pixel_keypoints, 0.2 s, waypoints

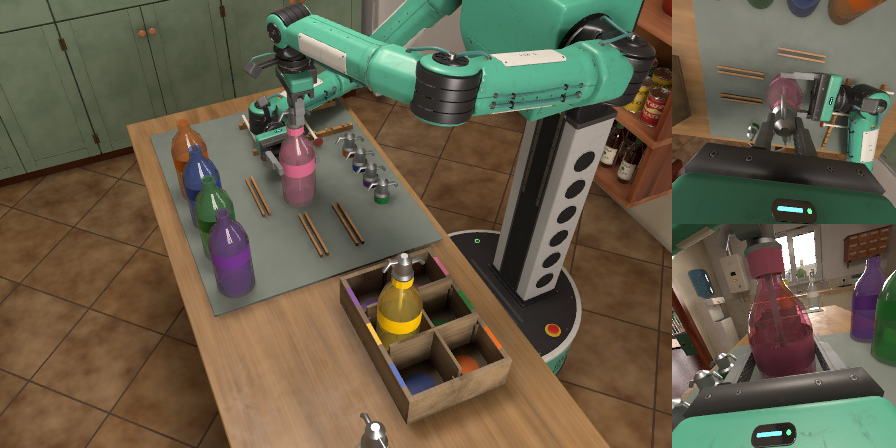R -88 -140 1462, 46 60 -66, -89 34 -31, 79. L -85 -233 1371, 1 70 71, -37 -66 66, 27. Base. Camera 1055, -2 -70 -71

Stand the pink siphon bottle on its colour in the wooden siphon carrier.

R440368499478398499444416500 L457264500458333494462341507 B500500500
